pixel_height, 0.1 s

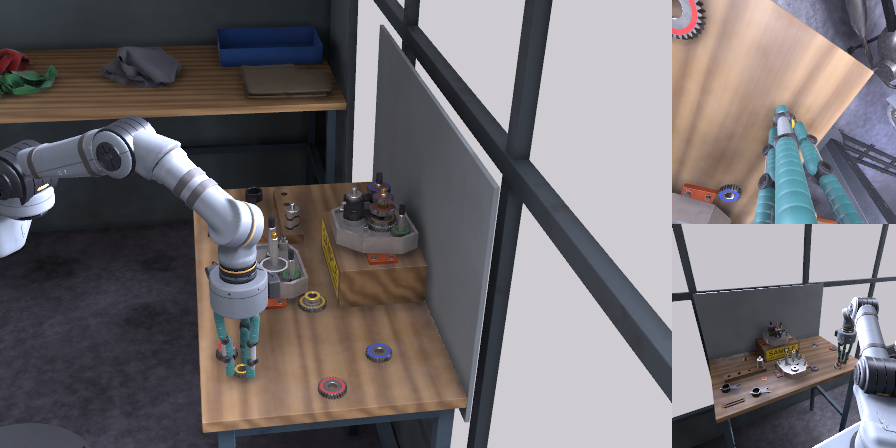R -149 1001 1235, 0 100 0, -18 0 -98, 27. Base. Camera 1020, 1 49 87, 100 -2 0

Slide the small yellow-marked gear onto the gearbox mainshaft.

R242350043500500500492
